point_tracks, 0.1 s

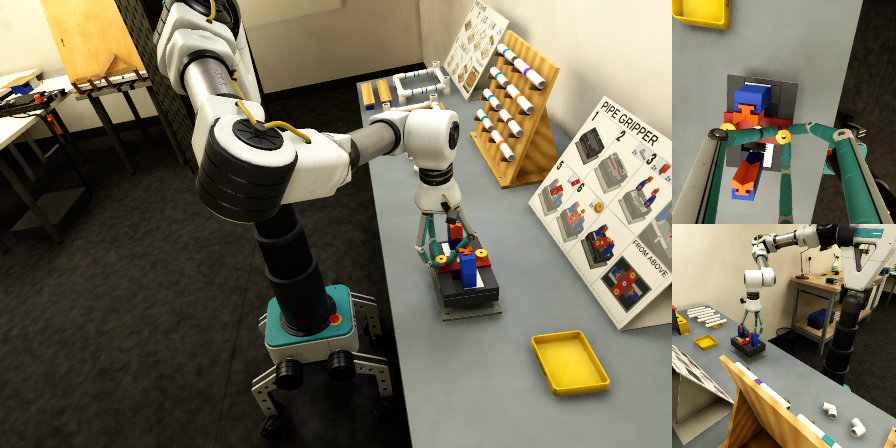R 219 74 916, 19 78 60, -91 -9 40, 17, tips 0 -15 197, 14 5 198, -11 10 198. Base. Camera 740, -19 -78 -59
0: (437.3, 212.8, 0.845)
1: (449.1, 259.6, 0.909)
2: (431.2, 257.4, 0.924)
3: (0.000, -0.015, 0.197)
4: (0.014, 0.005, 0.198)
5: (-0.011, 0.010, 0.198)
base: (0.000, 0.000, 0.000)

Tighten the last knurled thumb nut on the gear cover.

0: (437.8, 212.7, 0.843)
1: (445.5, 259.1, 0.911)
2: (435.8, 257.9, 0.919)
3: (0.000, -0.008, 0.195)
4: (0.004, 0.001, 0.194)
5: (-0.003, 0.003, 0.194)
